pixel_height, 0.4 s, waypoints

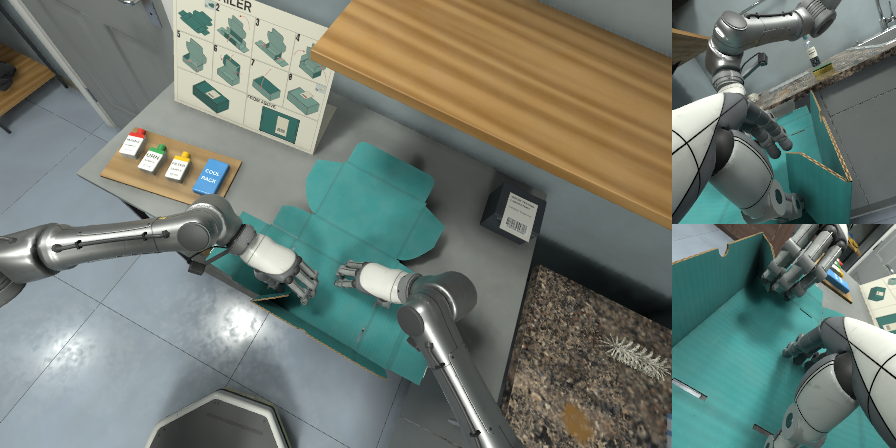R 149 722 144, -1 100 2, -87 -2 49, 104, tips 9 -10 133, 25 113 135, 7 113 135, -11 113 132. L -12 689 135, 35 88 -32, -85 44 28, 49, tips 13 -18 134, 25 -83 135, 6 -83 135, -11 -84 131. Base. Camera 738, 11 91 40, 99 -12 0

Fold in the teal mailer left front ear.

R361295005496499496500t500500500i500500500m503499502r500500499 L292303045493511502498t500498500i500500500m500500500r500500500 B500500500
